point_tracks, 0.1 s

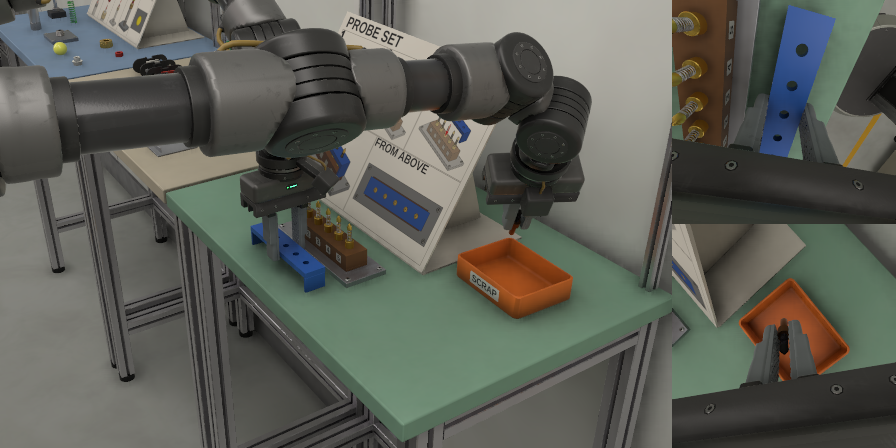R 238 -7 1074, -1 52 86, 100 -4 3, 11. L -72 33 1168, 1 88 48, -84 27 -47, 31. Base. Camera 620, -1 -88 -48
0: (535.4, 165.3, 0.972)
1: (503.8, 218.3, 1.074)
2: (527.4, 217.5, 1.075)
10: (281.5, 170.0, 1.110)
11: (269.4, 250.9, 1.156)
12: (300.4, 240.8, 1.180)
base: (0.000, 0.000, 0.000)

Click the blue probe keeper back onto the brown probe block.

0: (535.2, 165.4, 0.972)
1: (507.8, 218.3, 1.074)
2: (522.9, 217.7, 1.075)
10: (280.9, 165.0, 1.106)
11: (278.4, 243.3, 1.159)
12: (290.5, 239.4, 1.169)
